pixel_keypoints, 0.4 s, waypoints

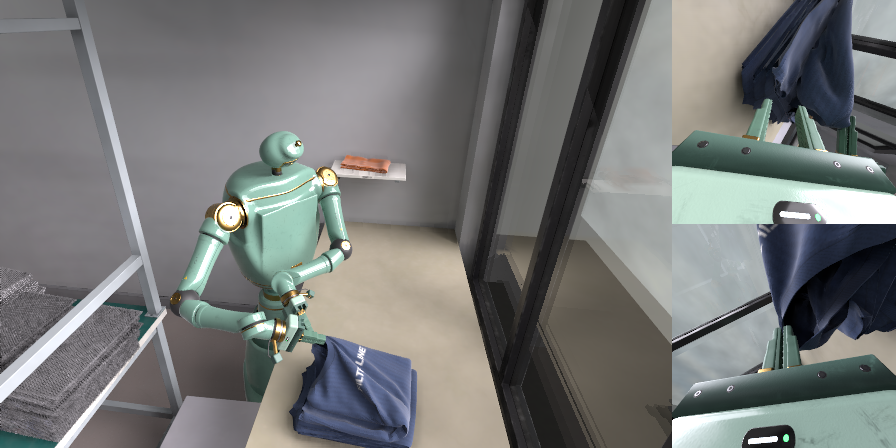R -46 348 1203, 91 28 31, -40 77 50, 2. L -92 370 1345, 48 78 -39, 28 -56 -77, 34. Base. Camera 1877, 1 -88 -47

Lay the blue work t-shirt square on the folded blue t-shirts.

R446658499485665497482673501 L456616500474657500470666500 B500500500
